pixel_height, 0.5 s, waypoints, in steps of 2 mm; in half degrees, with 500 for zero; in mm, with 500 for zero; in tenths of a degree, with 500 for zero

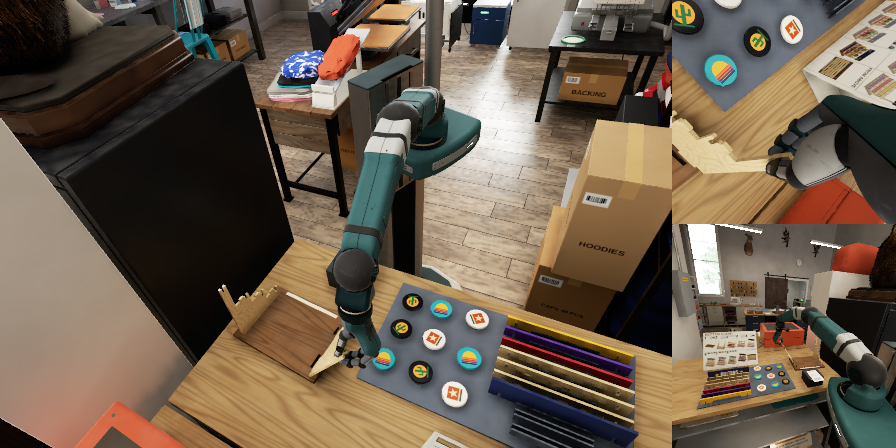R -86 775 424, -64 77 -1, 69 57 -44, 0, tips 16 39 124, 22 54 125, 8 54 124. Base. Camera 1845, -9 68 73, 99 13 0

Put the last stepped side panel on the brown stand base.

R340355532506500499499t502523490i498489495m498490495
